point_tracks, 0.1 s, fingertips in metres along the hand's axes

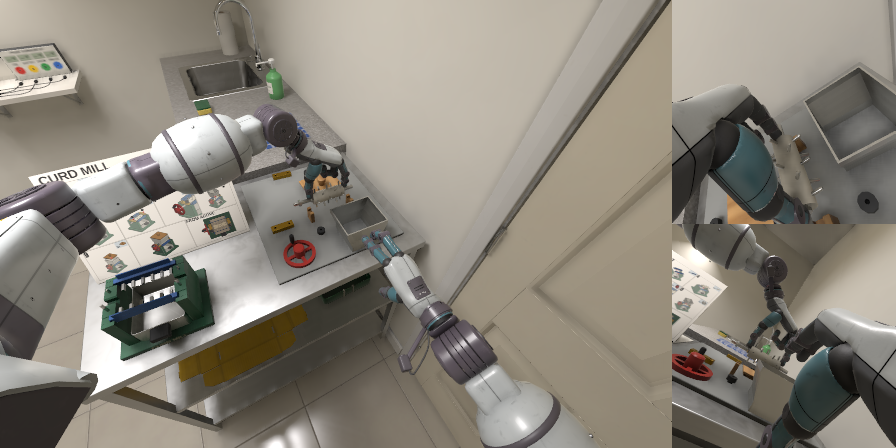R 100 102 663, -33 -9 94, -27 -94 -19, 119, tips 21 -13 152, 30 129 154, 6 129 155. L -26 -109 819, 1 65 76, -89 35 -29, 64, tips 21 -1 153, 22 -114 155, 9 -55 79. Base. Camera 1546, 0 -66 -75
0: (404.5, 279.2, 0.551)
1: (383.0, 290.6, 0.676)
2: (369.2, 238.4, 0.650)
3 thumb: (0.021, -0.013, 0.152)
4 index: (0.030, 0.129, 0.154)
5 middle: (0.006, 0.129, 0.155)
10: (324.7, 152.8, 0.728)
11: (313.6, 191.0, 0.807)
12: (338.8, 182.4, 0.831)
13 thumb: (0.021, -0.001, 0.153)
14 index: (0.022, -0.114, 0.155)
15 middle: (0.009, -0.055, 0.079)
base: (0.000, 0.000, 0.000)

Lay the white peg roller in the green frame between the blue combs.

0: (404.3, 279.6, 0.550)
1: (382.8, 291.0, 0.676)
2: (369.0, 238.8, 0.649)
10: (310.5, 152.0, 0.693)
11: (302.8, 191.3, 0.773)
12: (324.6, 184.0, 0.793)
13 thumb: (0.022, -0.031, 0.153)
14 index: (0.023, -0.085, 0.155)
15 middle: (0.009, -0.055, 0.078)
